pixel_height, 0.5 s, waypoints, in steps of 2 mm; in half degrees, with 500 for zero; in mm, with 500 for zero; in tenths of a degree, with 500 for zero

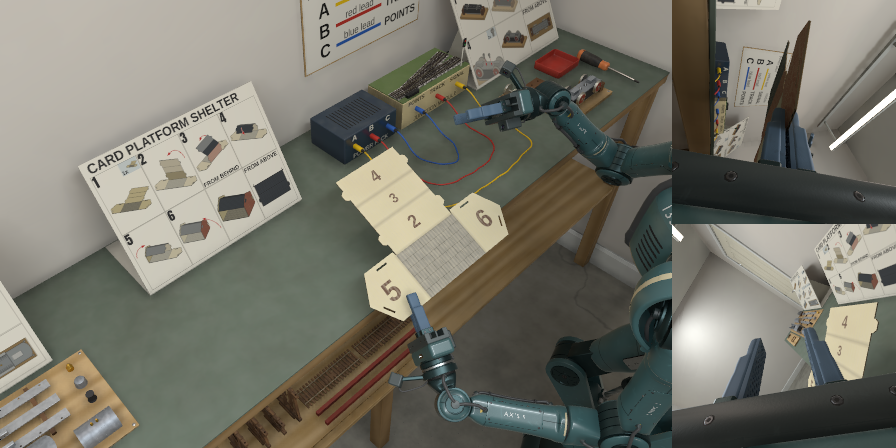R 247 751 1041, -93 -6 -37, -31 69 65, 41. L 129 980 757, -32 -44 84, 20 -90 -39, 1. Base. Camera 1894, -1 71 70, 100 2 0

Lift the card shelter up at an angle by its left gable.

R457118572500500500500 L400284473533519520501 B500500500
